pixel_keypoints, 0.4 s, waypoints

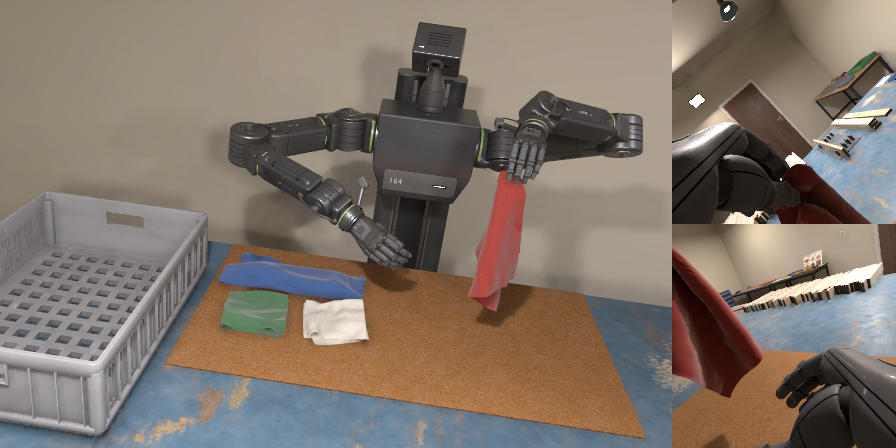R 144 56 1484, 80 46 37, 16 43 -89, 42, tips 13 12 104, 18 66 105, 3 67 105, -11 67 103, -23 69 92. L 349 -91 1346, -28 95 -10, 25 18 95, 0, tips 13 -40 105, 17 -54 105, 4 -51 105, -11 -46 102, -24 -48 92. Base. Camera 807, 10 -90 -41

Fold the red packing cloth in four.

R519493490550530498559546505t500502500i500497501m500497500r500497500l500497500 L664349509649434507649433511t502478490i500512496m500507498r500500500l500500500
